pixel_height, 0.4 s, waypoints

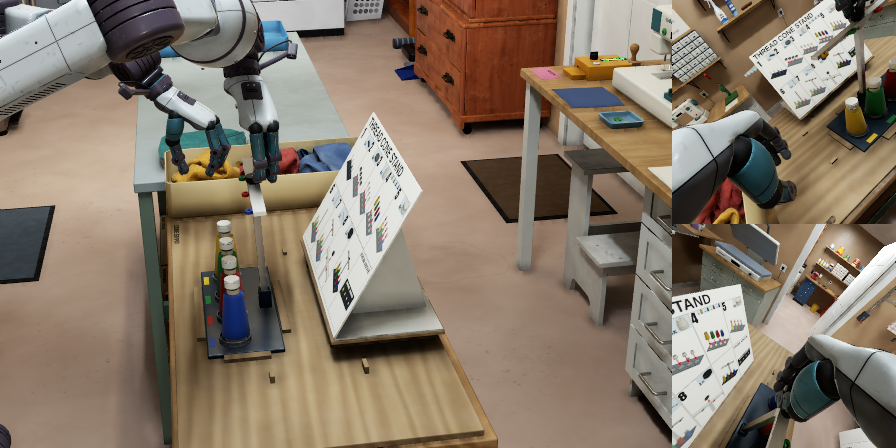R -141 676 1736, 1 100 -1, 19 -1 -98, 0, tips 24 52 150, 34 67 154, 9 68 153. L -306 785 2053, 0 100 -1, -100 1 6, 36, tips 22 -30 154, 34 -86 155, 9 -86 155. Base. Camera 971, -1 41 91, 100 2 0

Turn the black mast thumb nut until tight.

R261170295500500501550t496466503i500523500m500522501 L196165186500500500501t500500500i500499500m500500500
